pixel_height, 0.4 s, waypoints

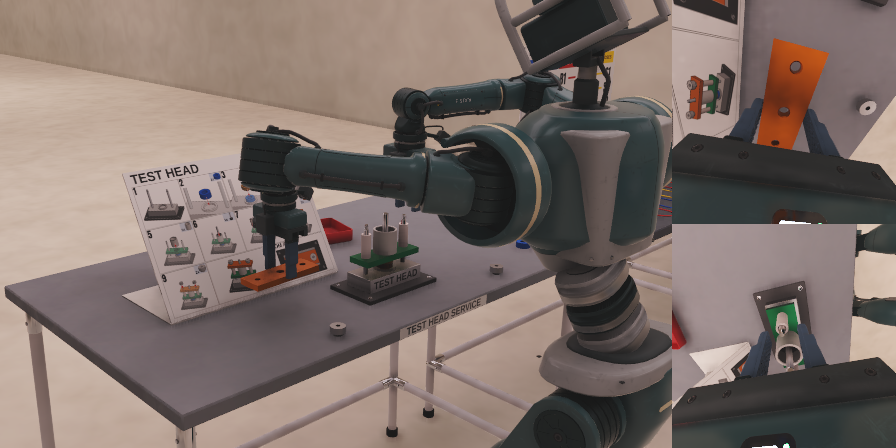R 153 458 1621, 0 100 0, 67 0 -74, 35. L -104 539 1450, 0 100 0, 67 0 -74, 54. Base. Camera 628, 0 30 95, 100 0 0

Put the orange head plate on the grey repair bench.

R403222126500500500500 L270300024500500500490 B500500500
